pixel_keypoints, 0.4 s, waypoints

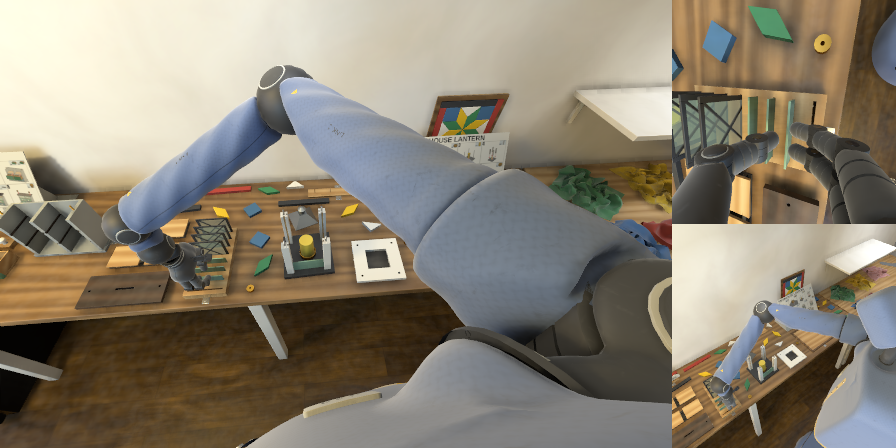R -434 158 911, -2 38 92, 9 92 -38, 12, tips 0 -18 176, 15 17 178, -15 17 178. Base. Camera 893, 0 -64 -77

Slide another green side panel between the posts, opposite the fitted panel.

R355565535371567532370586529i500500500m500499500 B500500500
